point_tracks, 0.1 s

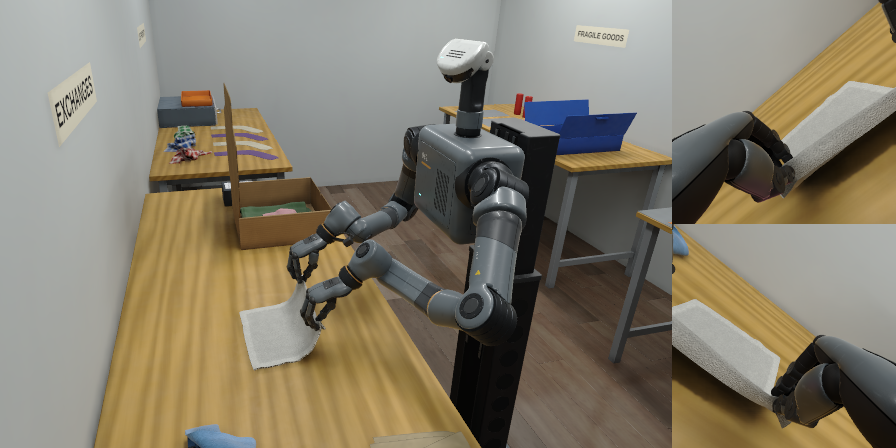R -103 158 1499, -16 92 35, -95 -5 -29, 0, tips 14 36 124, 24 50 125, 6 52 125, -13 47 121. L -47 245 1311, -15 91 38, 97 7 24, 0, tips 19 -45 121, 25 -61 125, 6 -61 125, -13 -53 121. Base. Camera 860, 1 -91 -41
0: (305.3, 239.5, 1.456)
1: (303.1, 277.0, 1.502)
2: (296.4, 276.9, 1.496)
3: (0.014, 0.036, 0.124)
4: (0.024, 0.050, 0.125)
5: (0.006, 0.052, 0.125)
6: (-0.013, 0.047, 0.121)
10: (323.3, 277.9, 1.266)
11: (320.3, 318.8, 1.314)
12: (312.7, 318.6, 1.309)
13: (0.019, -0.045, 0.121)
14: (0.025, -0.061, 0.125)
15: (0.006, -0.061, 0.125)
16: (-0.013, -0.053, 0.121)
base: (0.000, 0.000, 0.000)

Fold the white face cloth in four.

0: (311.7, 243.9, 1.468)
1: (310.4, 280.8, 1.515)
2: (303.8, 280.8, 1.510)
3: (0.022, 0.072, 0.106)
4: (0.022, 0.028, 0.114)
5: (0.006, 0.040, 0.119)
6: (-0.012, 0.048, 0.121)
10: (330.5, 283.2, 1.277)
11: (328.9, 323.5, 1.326)
12: (321.3, 323.6, 1.321)
13: (0.021, -0.068, 0.108)
14: (0.023, -0.040, 0.116)
15: (0.006, -0.048, 0.119)
